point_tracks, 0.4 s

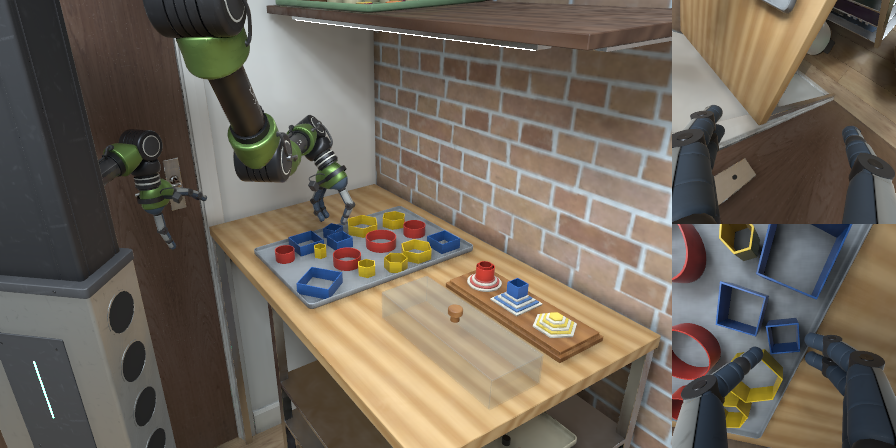R -7 -20 1491, 4 90 43, -84 -20 51, 46, tips 0 -32 145, 12 31 147, -12 31 147. L -391 -10 1422, 42 51 75, -39 85 -35, 126, tips 0 75 145, 12 -74 147, -12 -74 147. Base. Camera 682, -4 -90 -43
0: (330.5, 174.1, 1.439)
1: (342.8, 218.0, 1.474)
2: (322.6, 213.3, 1.507)
3: (0.000, -0.032, 0.145)
4: (0.012, 0.031, 0.147)
5: (-0.012, 0.031, 0.147)
10: (153.7, 193.7, 1.331)
11: (170.4, 243.3, 1.396)
12: (198.0, 195.6, 1.448)
13: (0.000, 0.075, 0.145)
14: (0.012, -0.074, 0.147)
15: (-0.012, -0.074, 0.147)
base: (0.000, 0.000, 0.000)

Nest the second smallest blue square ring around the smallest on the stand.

0: (330.6, 180.0, 1.447)
1: (342.9, 223.6, 1.482)
2: (322.7, 218.8, 1.516)
10: (153.7, 193.6, 1.332)
11: (170.4, 243.2, 1.396)
12: (198.0, 195.6, 1.448)
